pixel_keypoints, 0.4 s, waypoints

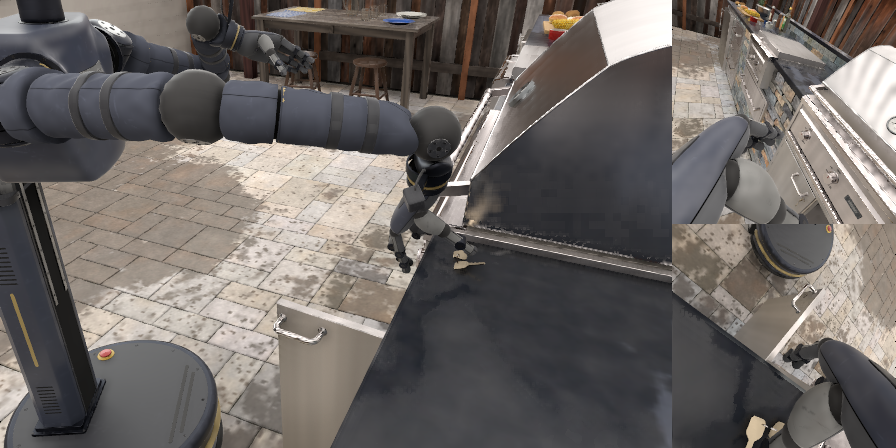R 161 52 828, 58 71 41, -74 24 63, 96, tips 15 -12 123, 24 105 124, 6 106 125, -10 40 67, -22 39 60. L -92 -365 1194, 74 67 -8, -46 43 -77, 96, tips 15 12 123, 21 -106 124, 4 -106 125, -13 -107 122, -28 -104 102. Camera 1375, 2 -87 -49

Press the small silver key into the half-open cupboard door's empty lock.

R562489517632558515571578514t500500500i500500500m499500500r500500500l500500500 L422214500446271500472256500
